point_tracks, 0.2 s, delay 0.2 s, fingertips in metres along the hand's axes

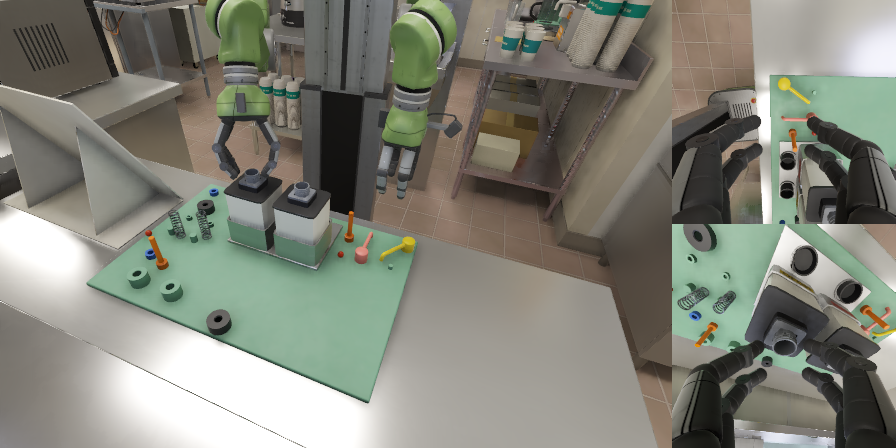R -164 -105 647, 2 95 31, 99 -6 14, 43, tips 18 -29 146, 18 30 147, -18 29 147, -18 -29 147. L 118 -84 659, -4 76 64, -37 59 -72, 50, tips 18 33 147, 18 -33 146, -18 -33 146, -18 33 146. Base. Camera 1353, 4 -76 -64
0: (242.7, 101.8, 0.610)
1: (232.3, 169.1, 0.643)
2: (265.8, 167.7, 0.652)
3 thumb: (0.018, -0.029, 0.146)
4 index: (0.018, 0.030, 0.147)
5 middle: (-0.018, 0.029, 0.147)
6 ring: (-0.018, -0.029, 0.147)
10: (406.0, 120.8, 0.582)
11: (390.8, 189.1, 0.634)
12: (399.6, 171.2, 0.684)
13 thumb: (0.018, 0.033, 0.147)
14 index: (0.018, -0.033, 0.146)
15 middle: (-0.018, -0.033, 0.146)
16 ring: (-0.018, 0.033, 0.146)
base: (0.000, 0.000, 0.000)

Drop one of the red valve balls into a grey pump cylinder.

0: (220.8, 76.9, 0.589)
1: (211.9, 147.2, 0.629)
2: (246.4, 146.1, 0.638)
5 middle: (-0.018, 0.028, 0.147)
10: (386.5, 139.1, 0.577)
11: (371.9, 202.0, 0.640)
12: (382.3, 190.6, 0.670)
13 thumb: (0.018, 0.021, 0.146)
14 index: (0.018, -0.020, 0.145)
15 middle: (-0.018, -0.019, 0.146)
16 ring: (-0.018, 0.019, 0.145)
